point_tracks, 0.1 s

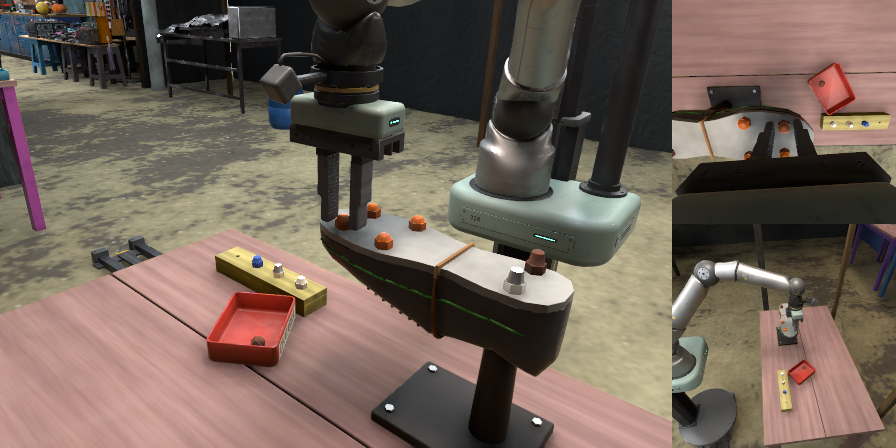R 8 -12 558, -2 92 39, -79 -25 55, 27. Base. Camera 430, 2 -92 -40
0: (345.3, 98.9, 0.511)
1: (360.6, 217.4, 0.545)
2: (325.5, 207.0, 0.571)
base: (0.000, 0.000, 0.000)

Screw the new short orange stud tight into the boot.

0: (345.1, 99.9, 0.511)
1: (363.4, 216.0, 0.551)
2: (322.3, 209.8, 0.566)
